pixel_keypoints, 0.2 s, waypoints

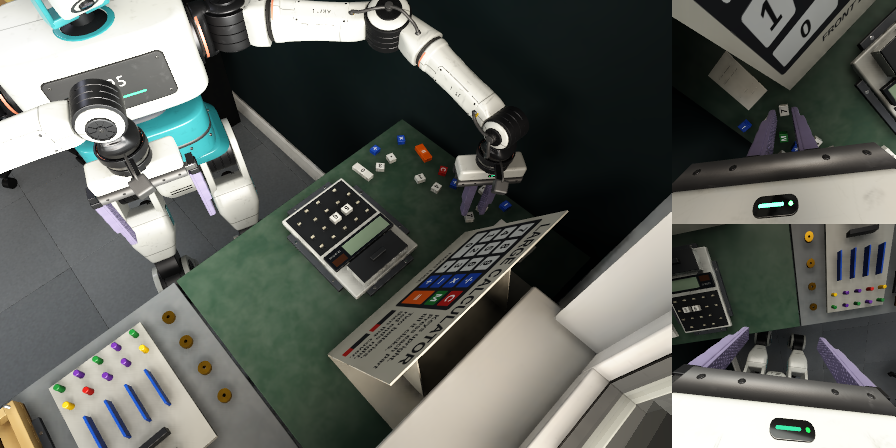R -287 -6 778, 3 52 85, -91 37 -19, 128. L 311 -36 1017, 4 52 85, -100 6 0, 28. Base. Camera 905, -3 -52 -85

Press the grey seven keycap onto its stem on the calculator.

R308431500 L646434515623482513643479514 B500500500
